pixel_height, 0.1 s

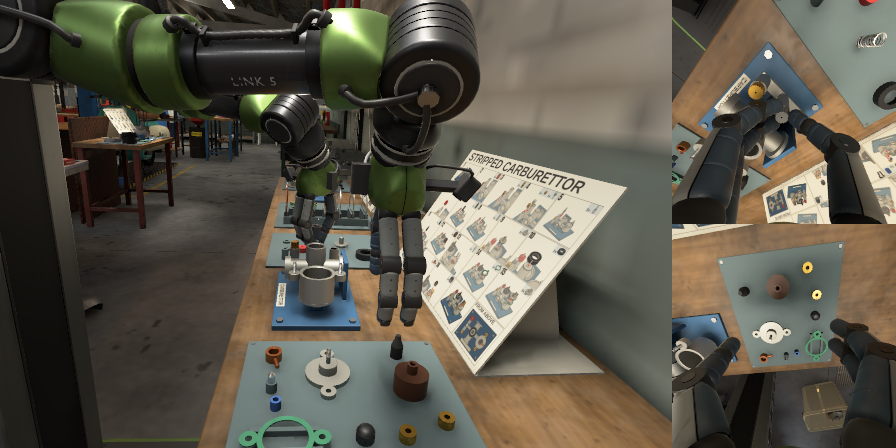R 66 184 399, 0 100 0, 7 0 -100, 99, tips 0 -59 145, 12 57 147, -12 57 147. L -25 242 715, 0 100 -1, 68 1 73, 7, tips 0 13 146, 12 -10 147, -12 -11 148. Base. Camera 331, 2 28 96, 100 -6 0

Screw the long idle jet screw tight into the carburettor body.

R385283147500500500501t500500500i500500499m500500499 L315237089502469500493t500497498i500505498m500505498 B500500500
